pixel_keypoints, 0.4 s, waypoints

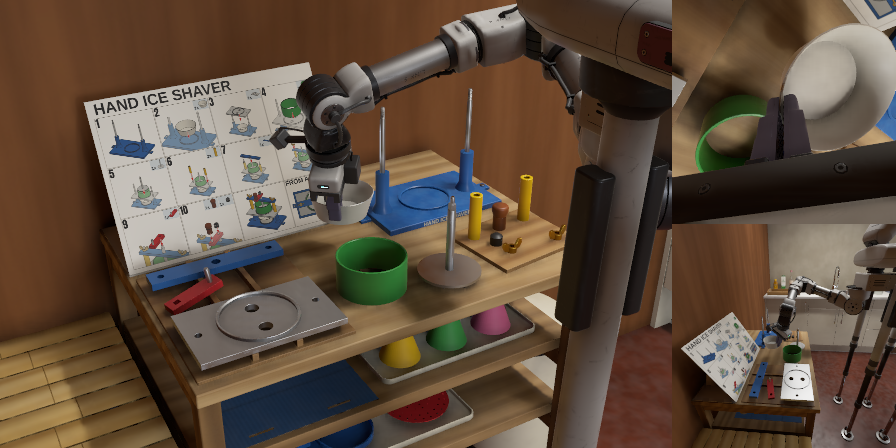R -1 -21 1378, 8 70 71, 18 -71 68, 3. Camera 740, -2 -88 -47

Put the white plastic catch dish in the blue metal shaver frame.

R564355512561443513560433510
